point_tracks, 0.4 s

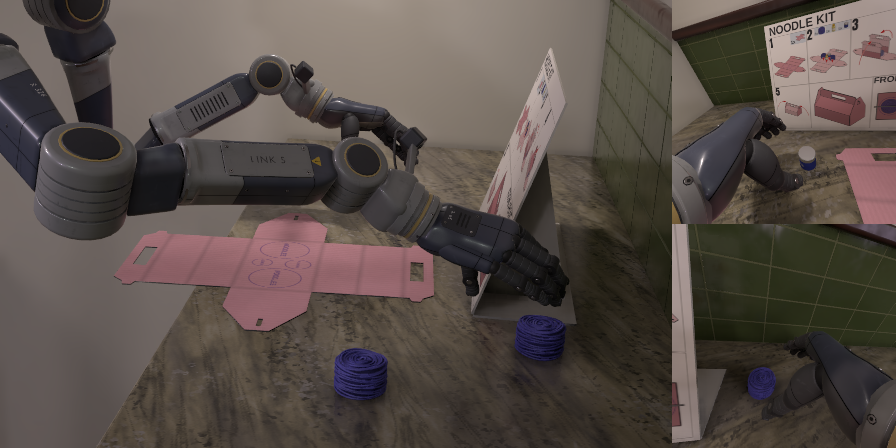R 209 71 1274, 45 71 55, 82 -9 -56, 96, tips 15 -9 124, 21 103 125, 4 103 125, -13 104 122, -28 102 103. L 79 -90 1731, 37 92 -10, -91 35 -21, 75, tips 15 -2 124, 21 -92 126, 4 -92 125, -12 -92 122, -27 -94 107. Base. Camera 1470, 4 -95 -32
0: (474.2, 210.5, 1.208)
1: (468.9, 286.4, 1.307)
2: (559.7, 280.3, 1.242)
3: (0.015, -0.009, 0.124)
4: (0.021, 0.103, 0.125)
5: (0.004, 0.103, 0.125)
6: (-0.013, 0.104, 0.122)
7: (-0.028, 0.102, 0.103)
10: (356.4, 97.7, 1.743)
11: (357.5, 176.6, 1.722)
12: (411.6, 156.5, 1.741)
13: (0.015, -0.002, 0.124)
14: (0.021, -0.092, 0.126)
15: (0.004, -0.092, 0.125)
16: (-0.012, -0.092, 0.122)
17: (-0.027, -0.094, 0.107)
base: (0.000, 0.000, 0.000)

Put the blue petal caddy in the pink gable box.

0: (474.4, 210.7, 1.208)
1: (469.3, 286.5, 1.306)
2: (559.8, 280.5, 1.242)
3: (0.015, -0.009, 0.125)
4: (0.021, 0.102, 0.125)
5: (0.004, 0.102, 0.125)
10: (359.6, 104.7, 1.741)
11: (362.3, 183.1, 1.720)
12: (413.1, 164.2, 1.738)
13: (0.015, -0.007, 0.124)
14: (0.021, -0.089, 0.126)
15: (0.004, -0.088, 0.125)
16: (-0.012, -0.088, 0.122)
17: (-0.027, -0.086, 0.109)
